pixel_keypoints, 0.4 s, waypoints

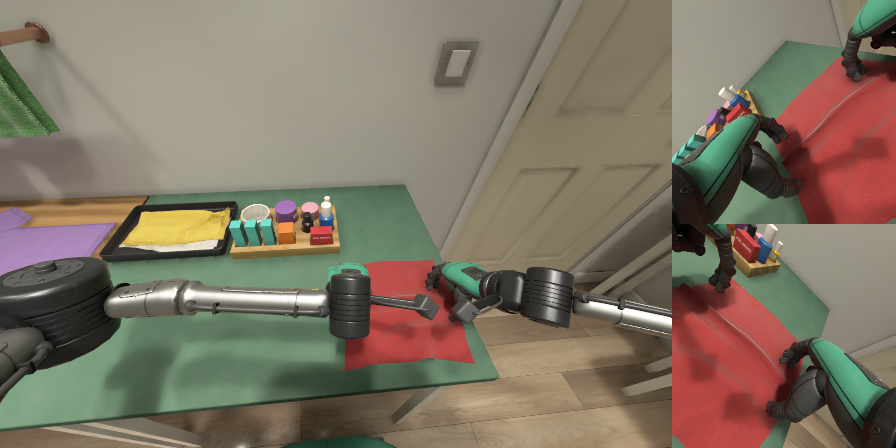R 231 164 530, -3 70 71, -27 -69 67, 60, tips 15 9 124, 24 84 126, 6 84 126, -9 40 66, -21 39 59. L 37 161 508, -2 70 71, -9 71 -70, 64, tips 15 -7 124, 23 -87 126, 6 -86 125, -10 -40 66, -21 -39 59. Base. Head -5 36. Camera 1280, 1 -71 -70

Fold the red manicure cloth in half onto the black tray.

R627564507609620541601602475t502534494i498481498m500481497r500500495l501500497 L522565501516646496518585505i500500500m500501500r500500500l500500500 B500500500 E500500
